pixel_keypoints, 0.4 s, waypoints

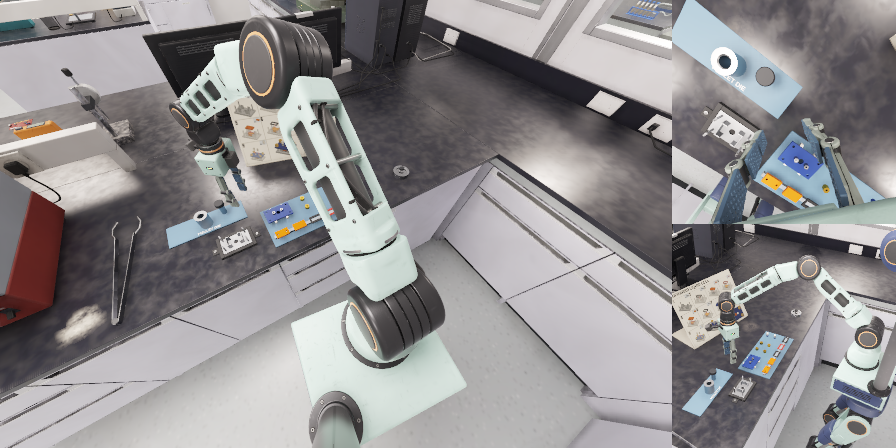R -327 -101 746, 0 56 83, 14 -82 55, 60. Base. Camera 1530, 0 -55 -83

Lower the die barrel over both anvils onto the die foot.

R338434478355488480365459482
